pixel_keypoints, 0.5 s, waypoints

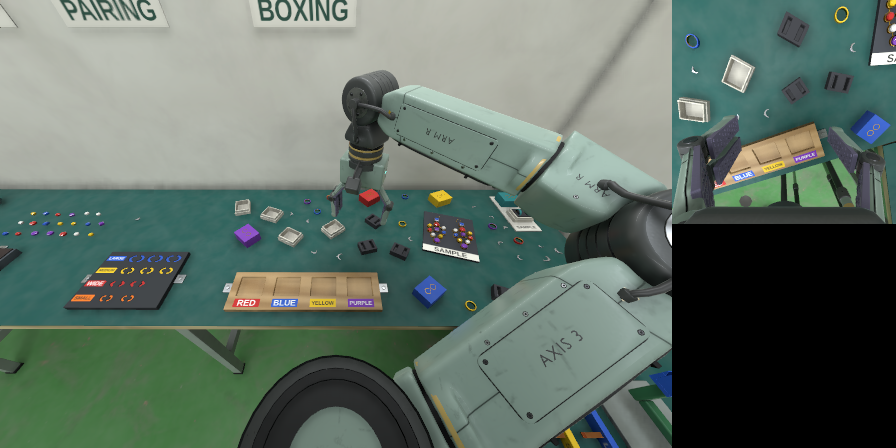R 56 -23 526, 0 72 70, 93 25 -26, 100. Base. Head 0 45. Camera 506, 0 -71 -71

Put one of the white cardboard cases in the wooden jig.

R498430734490473705509494698 B500500500
